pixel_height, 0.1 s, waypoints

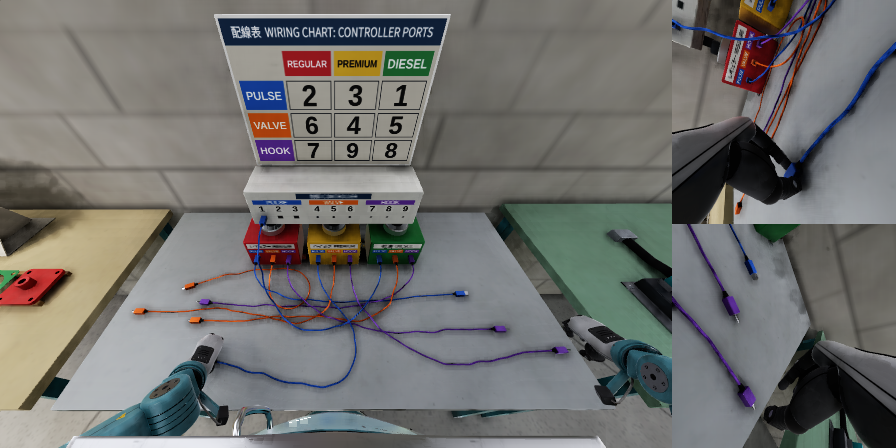R 592 598 172, 42 90 3, -8 0 100, 15, tips 15 26 124, 15 69 125, 7 43 74. L -325 648 148, -42 90 3, -8 0 -100, 5, tips 15 -32 125, 16 -61 126, 7 -44 74. Base. Head 0 46. Camera 663, 0 72 69, 100 0 0

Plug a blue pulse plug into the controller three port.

R576342066500500500501t500500500i500499500m500500499 L207359014501501500495t500495500i501505500m500500499 B500500500
